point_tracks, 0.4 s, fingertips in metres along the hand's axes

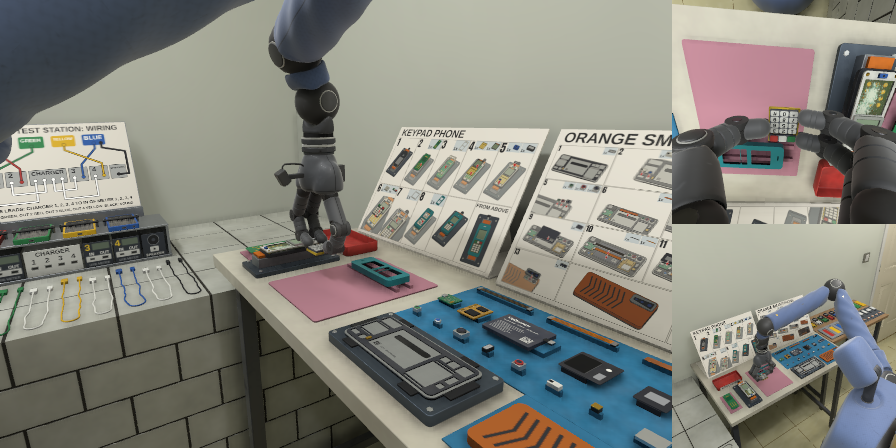R -27 45 802, 2 97 26, -51 -21 83, 30, tips 0 -27 159, 15 25 160, -15 25 160. Base. Camera 303, -3 -97 -25
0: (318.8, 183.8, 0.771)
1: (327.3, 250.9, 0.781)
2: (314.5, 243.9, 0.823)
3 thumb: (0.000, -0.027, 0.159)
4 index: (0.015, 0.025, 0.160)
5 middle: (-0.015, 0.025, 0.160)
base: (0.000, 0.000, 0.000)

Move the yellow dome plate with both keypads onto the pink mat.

0: (349.6, 202.7, 0.732)
1: (356.0, 271.9, 0.748)
2: (345.3, 266.0, 0.777)
3 thumb: (0.000, -0.025, 0.157)
4 index: (0.015, 0.022, 0.160)
5 middle: (-0.015, 0.022, 0.159)
